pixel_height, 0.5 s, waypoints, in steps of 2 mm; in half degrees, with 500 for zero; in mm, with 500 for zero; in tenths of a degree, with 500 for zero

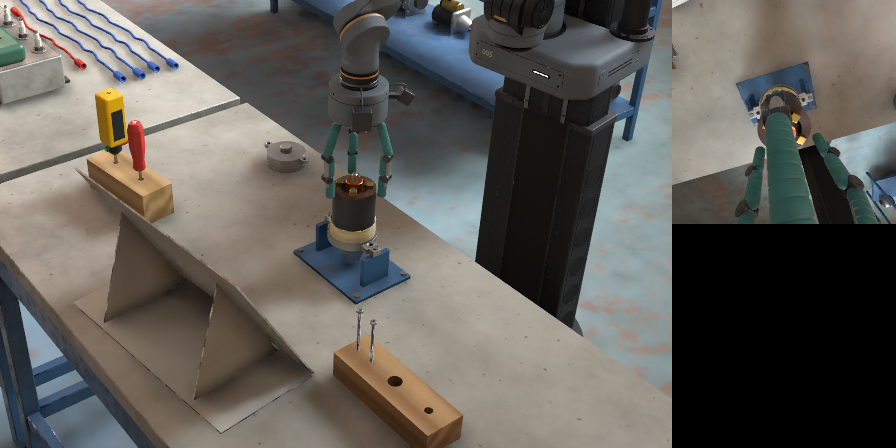R 55 970 1517, 0 100 0, -90 0 43, 89. Base. Camera 1953, 1 57 82, 100 -2 0

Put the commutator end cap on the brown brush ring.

R354173502500500500500
